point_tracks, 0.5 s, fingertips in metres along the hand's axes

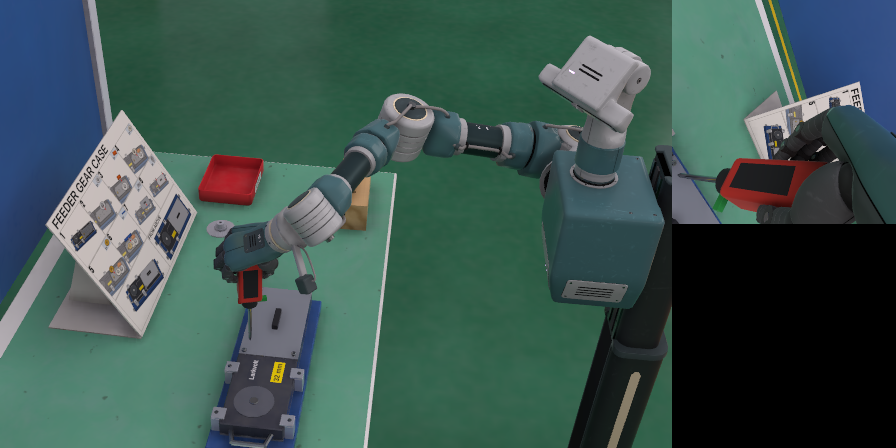R -154 87 1523, -8 39 92, -99 7 -12, 36, tips 16 18 124, 21 69 126, 4 70 125, -13 71 121, -27 67 109. Base. Camera 1236, 3 -80 -60
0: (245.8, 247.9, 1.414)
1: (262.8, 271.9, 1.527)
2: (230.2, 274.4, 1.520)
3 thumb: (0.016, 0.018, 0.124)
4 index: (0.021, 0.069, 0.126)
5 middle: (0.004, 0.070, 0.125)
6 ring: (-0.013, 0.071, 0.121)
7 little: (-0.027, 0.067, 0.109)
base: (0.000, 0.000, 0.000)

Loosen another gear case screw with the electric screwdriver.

0: (238.6, 255.4, 1.409)
1: (251.9, 279.2, 1.522)
2: (227.8, 281.1, 1.517)
3 thumb: (0.014, 0.052, 0.114)
4 index: (0.020, 0.050, 0.119)
5 middle: (0.004, 0.060, 0.122)
6 ring: (-0.013, 0.067, 0.120)
7 little: (-0.027, 0.066, 0.109)
